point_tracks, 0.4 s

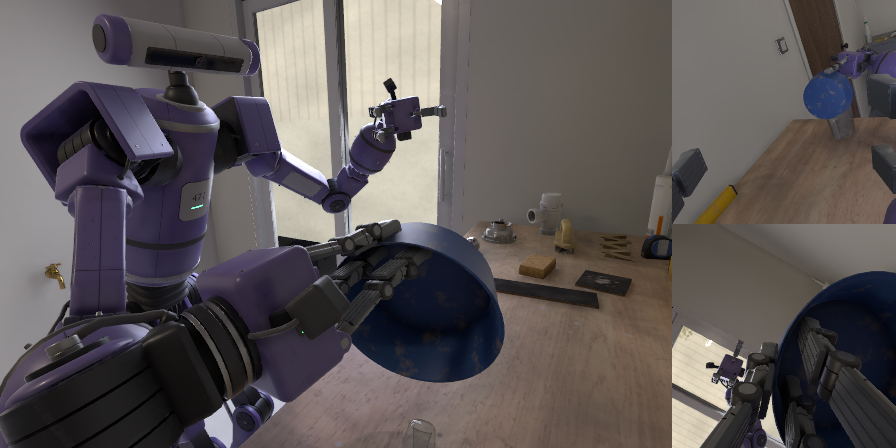R 46 20 355, 70 -35 62, 33 93 15, 14. L 168 -231 821, 2 33 -94, -98 19 4, 128. Camera 424, -5 -96 -26
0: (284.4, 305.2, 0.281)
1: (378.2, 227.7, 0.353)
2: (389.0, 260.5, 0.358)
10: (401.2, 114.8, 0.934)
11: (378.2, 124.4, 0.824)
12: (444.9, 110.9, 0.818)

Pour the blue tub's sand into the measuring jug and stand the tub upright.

0: (342.2, 244.2, 0.355)
1: (399.9, 212.5, 0.447)
2: (404.7, 228.9, 0.447)
10: (401.1, 114.8, 0.935)
11: (378.1, 124.5, 0.825)
12: (444.8, 111.0, 0.818)
